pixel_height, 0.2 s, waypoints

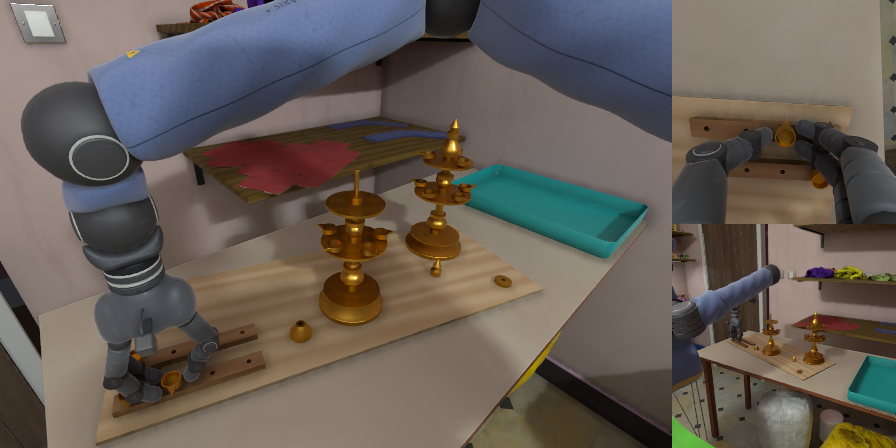R -233 435 316, 0 100 0, -92 0 -39, 28, tips 0 -26 176, 15 25 178, -15 25 178. Camera 478, 1 49 87, 100 -2 0

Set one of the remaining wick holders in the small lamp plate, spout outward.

R170374043500501500492t500504500i500496500m500495500
